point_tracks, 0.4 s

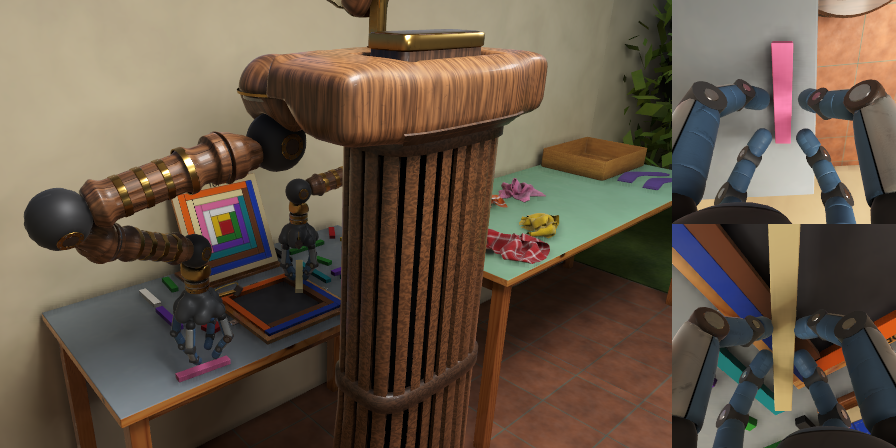R -123 163 1940, -1 94 33, -75 -23 62, 35, tips 0 -28 178, 27 0 179, 1 27 178, -28 -1 178. L -344 327 1499, -1 93 36, 99 7 -15, 47, tips 0 34 179, 34 0 179, 0 -33 179, -34 0 179. Base. Camera 1715, 1 -93 -36
0: (297.7, 238.1, 1.901)
1: (304.0, 274.1, 1.923)
2: (292.1, 269.4, 1.957)
3: (0.000, -0.028, 0.178)
4: (0.027, 0.000, 0.179)
5: (0.001, 0.027, 0.178)
6: (-0.028, -0.001, 0.178)
10: (198.3, 309.0, 1.456)
11: (214.2, 351.3, 1.494)
12: (189.3, 348.5, 1.505)
13: (0.000, 0.034, 0.179)
14: (0.034, 0.000, 0.179)
15: (0.000, -0.033, 0.179)
16: (-0.034, 0.000, 0.179)
base: (0.000, 0.000, 0.000)

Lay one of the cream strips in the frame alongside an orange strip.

0: (280.2, 246.5, 1.840)
1: (286.8, 282.2, 1.872)
2: (275.8, 280.0, 1.887)
3: (0.000, -0.026, 0.177)
4: (0.023, -0.003, 0.177)
5: (-0.002, 0.024, 0.177)
6: (-0.025, 0.002, 0.177)
10: (198.3, 309.1, 1.456)
11: (214.2, 351.3, 1.494)
12: (189.3, 348.5, 1.505)
